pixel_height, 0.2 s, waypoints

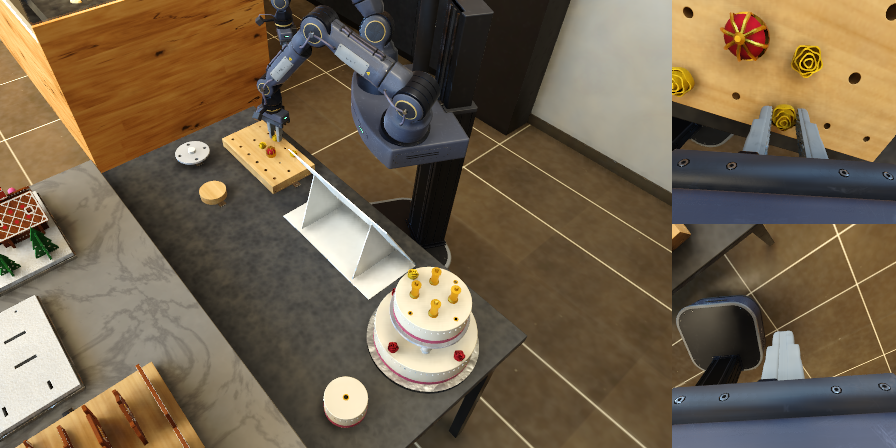R -187 1032 1781, 0 100 0, -22 0 98, 0. L -215 1178 1473, 0 100 0, -81 0 58, 25. Base. Camera 1235, 0 75 66, 100 0 0

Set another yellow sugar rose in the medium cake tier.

R285054203500500500501 L274130081500500500491 B500500500
